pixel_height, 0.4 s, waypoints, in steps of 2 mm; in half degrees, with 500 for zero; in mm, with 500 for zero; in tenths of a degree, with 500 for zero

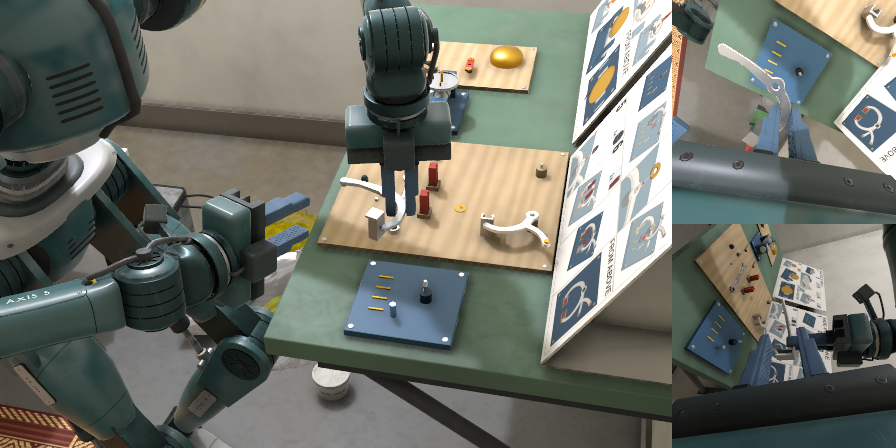R -95 658 810, 62 23 75, 12 -97 19, 30. L 23 675 848, -1 100 -1, 100 1 -2, 11. Base. Camera 1641, -5 64 77, 100 8 0

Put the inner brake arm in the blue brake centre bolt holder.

R317219481522500486500 L398202484500500501498 B500500500
